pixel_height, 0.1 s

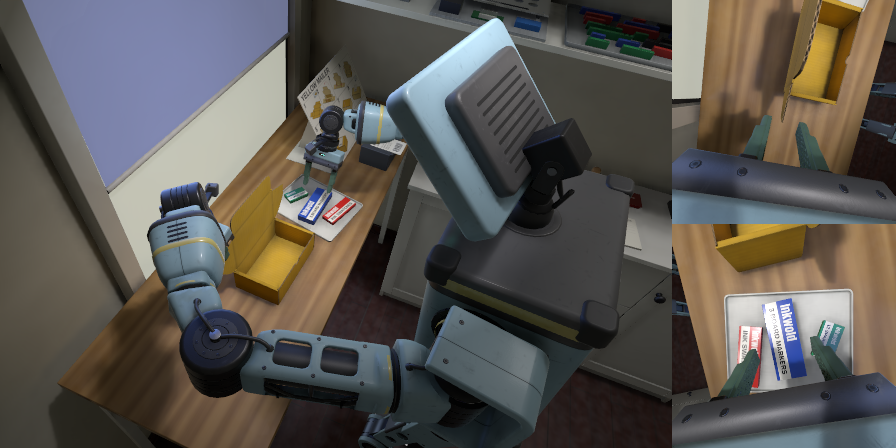R 19 890 964, -14 94 -32, -92 -1 38, 69. L -209 775 594, 11 97 23, 91 0 -41, 34. Base. Camera 987, 6 74 67, 100 -8 0

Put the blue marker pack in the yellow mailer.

R317190065500502500500 L216250211 B500500500
